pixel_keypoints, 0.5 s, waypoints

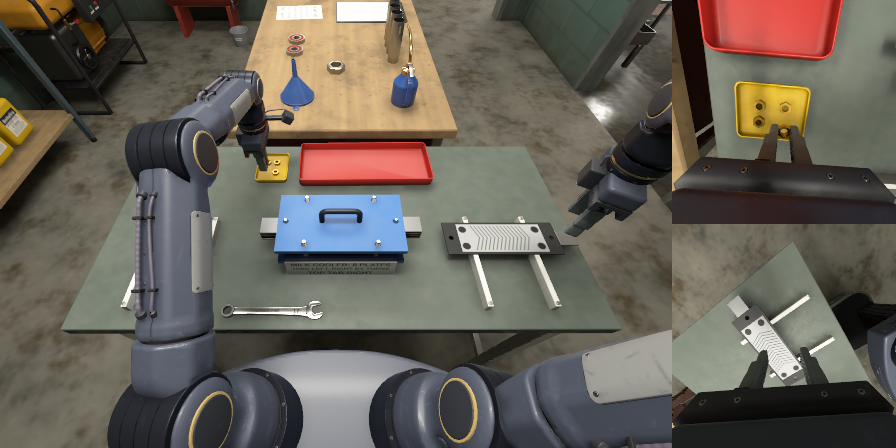R 429 -10 539, 0 57 82, -50 71 -50, 45. L -200 -166 834, 0 57 82, 0 82 -57, 16. Base. Head 0 55. Camera 1453, 0 -57 -82

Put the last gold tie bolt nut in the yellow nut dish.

R790418500 L419367528427428520430408529 B500500500
